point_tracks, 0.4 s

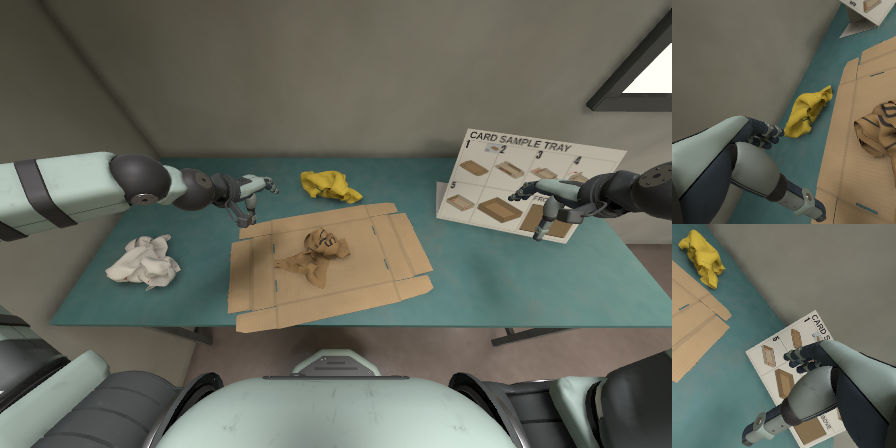R 388 -17 463, 0 57 82, 0 -82 57, 81, tips 13 -10 103, 18 89 104, 3 90 105, -11 90 102. L -180 -47 569, 6 48 88, -41 81 -41, 81, tips 13 10 103, 18 -89 104, 3 -89 105, -11 -90 102. Base. Head 0 55. Camera 1464, 0 -57 -82
0: (576.2, 169.3, 0.365)
1: (537.6, 235.4, 0.435)
2: (513.8, 196.0, 0.492)
3: (0.013, -0.010, 0.103)
4: (0.018, 0.089, 0.104)
5: (0.003, 0.090, 0.105)
6: (-0.011, 0.090, 0.102)
10: (243.4, 172.0, 0.464)
11: (251.8, 220.3, 0.548)
12: (273.6, 189.1, 0.590)
13: (0.013, 0.010, 0.103)
14: (0.018, -0.089, 0.104)
15: (0.003, -0.089, 0.105)
16: (-0.011, -0.090, 0.102)
base: (0.000, 0.000, 0.000)
head: (0.000, 0.959)

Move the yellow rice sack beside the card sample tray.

0: (576.6, 169.2, 0.365)
1: (537.8, 235.3, 0.434)
2: (514.0, 195.9, 0.492)
10: (240.9, 178.2, 0.464)
11: (249.9, 224.8, 0.550)
12: (272.0, 193.1, 0.590)
